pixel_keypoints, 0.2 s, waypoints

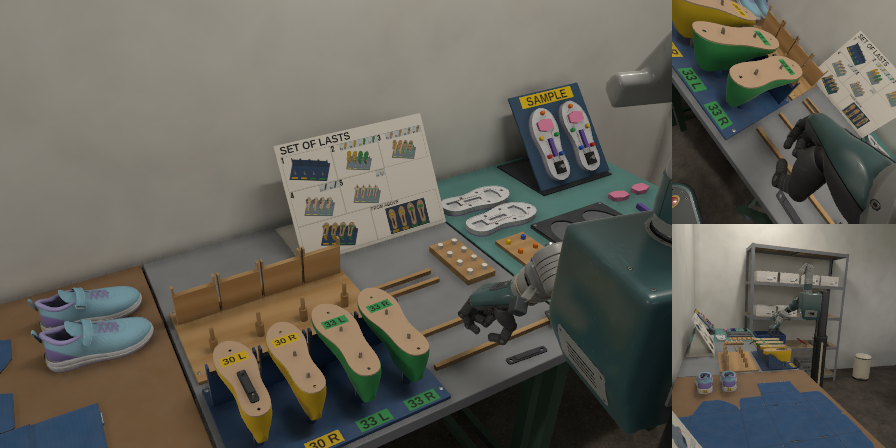R 278 213 1142, 1 86 51, -76 -33 57, 7, tips 18 31 106, 18 63 108, 7 43 74, -10 40 66, -21 39 60. Base. Camera 880, -3 -84 -53

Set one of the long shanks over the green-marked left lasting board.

R685601540681678539673669539t500501500i500499499m500500500r501500499l500500500 B500500500
